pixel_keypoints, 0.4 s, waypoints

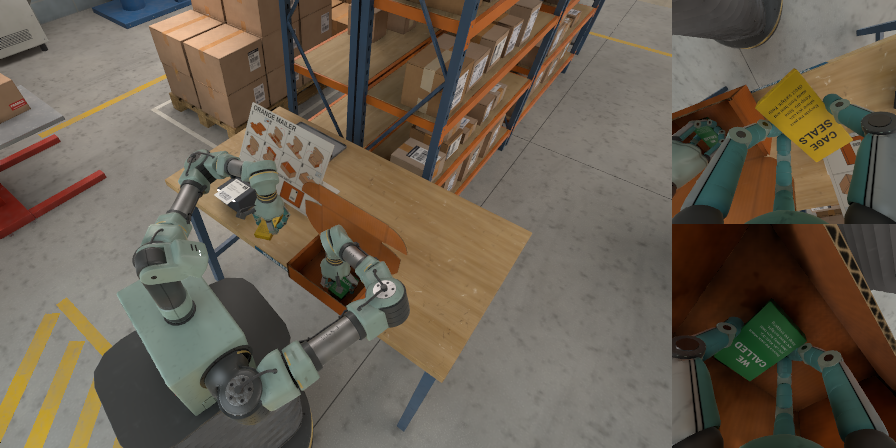R -4 202 1311, -1 65 76, -93 -29 23, 42, tips 0 -58 146, 0 12 145, -15 9 143. L -204 15 1274, -1 64 77, -87 -38 31, 43, tips 0 56 146, -1 -11 145, -18 -11 143. Base. Camera 1952, 1 -64 -76

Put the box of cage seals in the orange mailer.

R498558500509594499487583501t500490498i503502500m494503503 L432468500431501498443510502t500488500i495514494m500500500 B500500500
